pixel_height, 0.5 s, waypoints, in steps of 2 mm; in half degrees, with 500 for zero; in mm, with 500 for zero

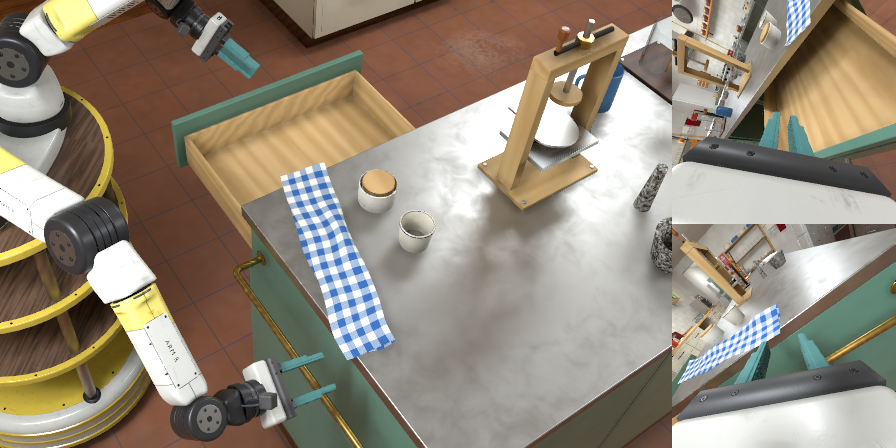R 49 1299 721, 78 33 52, 40 38 -83, 50. L -135 1242 1516, 80 45 -40, -50 87 -1, 16. Camera 2163, 4 77 64, 100 -6 0

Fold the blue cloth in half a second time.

R320372426594529557500 L211044465497512513500
